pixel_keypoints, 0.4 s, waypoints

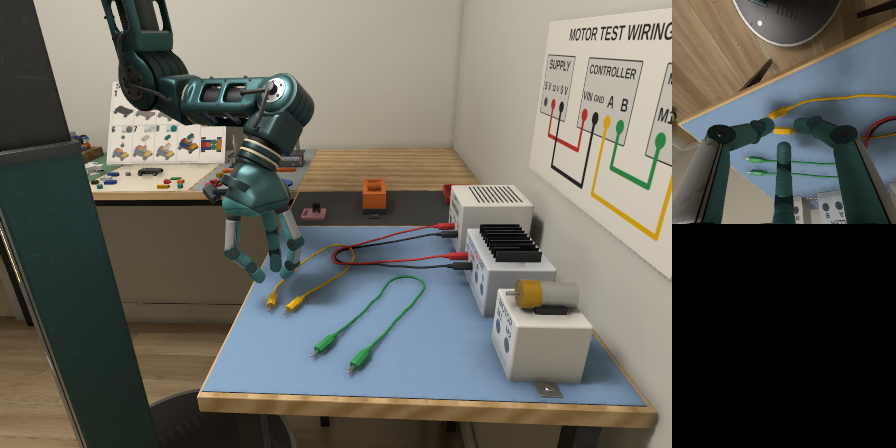R -95 66 642, 16 95 27, 86 -27 44, 27, tips 0 -22 153, 19 11 152, -19 11 152. Base. Camera 364, -3 -92 -39

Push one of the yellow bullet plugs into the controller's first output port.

R422441495421566490453551496t500500500i500500500m499501500 B500500500
